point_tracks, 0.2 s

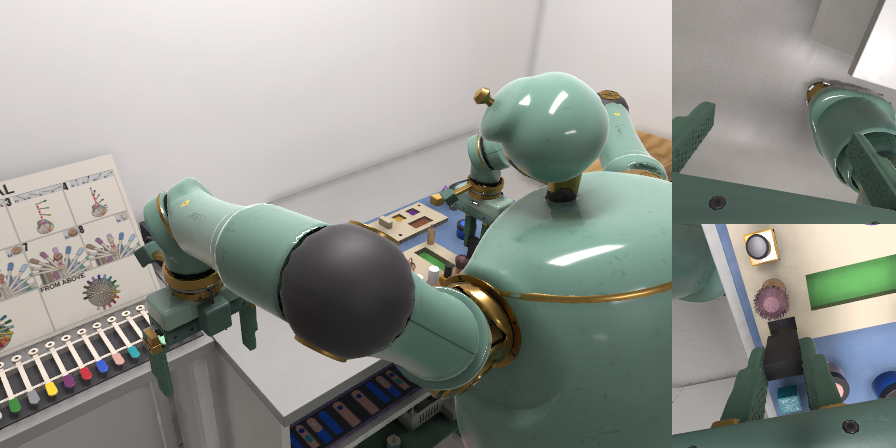R 289 42 1196, 0 85 52, -62 -41 67, 27. L -161 174 735, 0 86 51, 75 -34 56, 110. Base. Camera 745, 0 -86 -52
0: (482.8, 192.0, 1.133)
1: (483.9, 248.1, 1.180)
2: (466.1, 238.3, 1.211)
10: (196.2, 283.9, 0.674)
11: (250.7, 336.6, 0.772)
12: (160.9, 385.2, 0.699)
base: (0.000, 0.000, 0.000)

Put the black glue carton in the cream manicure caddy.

0: (482.0, 200.1, 1.141)
1: (478.0, 252.8, 1.196)
2: (470.4, 248.6, 1.209)
10: (196.6, 283.7, 0.674)
11: (251.1, 336.4, 0.772)
12: (161.3, 385.0, 0.699)
